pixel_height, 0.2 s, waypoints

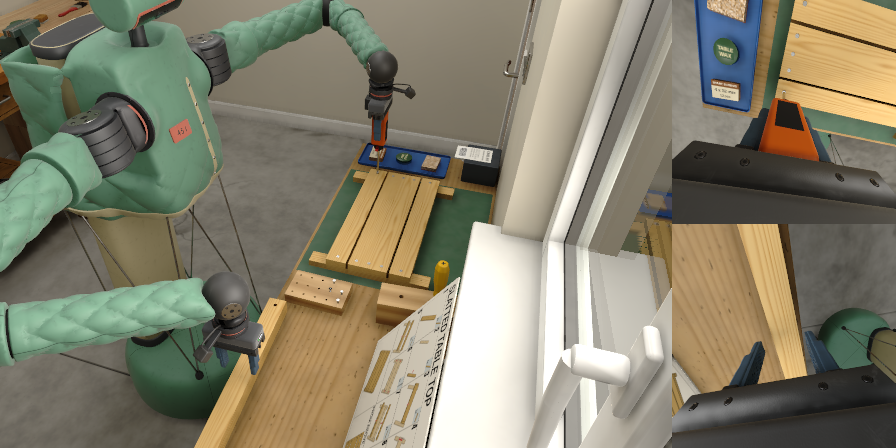R -201 929 665, 0 100 0, -96 0 27, 57. L 132 821 1425, 2 100 1, -31 1 -95, 42. Base. Camera 1009, 0 64 77, 100 0 0

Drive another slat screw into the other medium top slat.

R238363079500500500500 L378134180499501500490 B500500500
